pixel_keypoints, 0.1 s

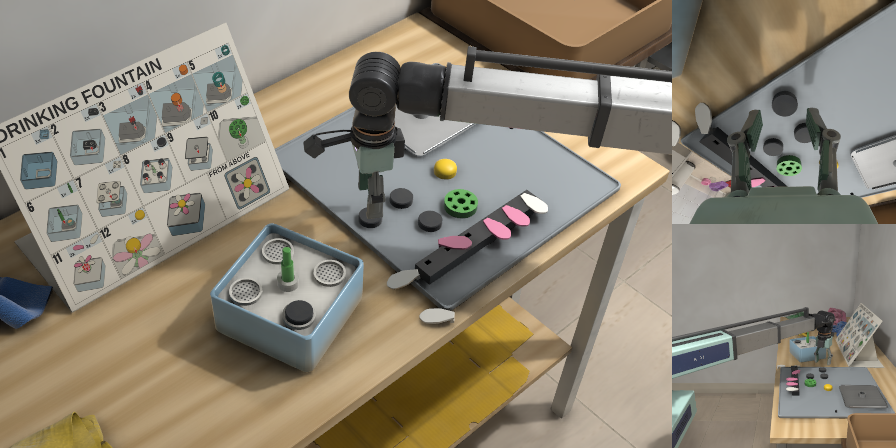R 56 -44 1486, 0 69 72, -18 -71 68, 56. Base. Camera 1109, 0 -69 -72

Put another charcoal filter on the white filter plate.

R537378504538485504529437504 B500500500
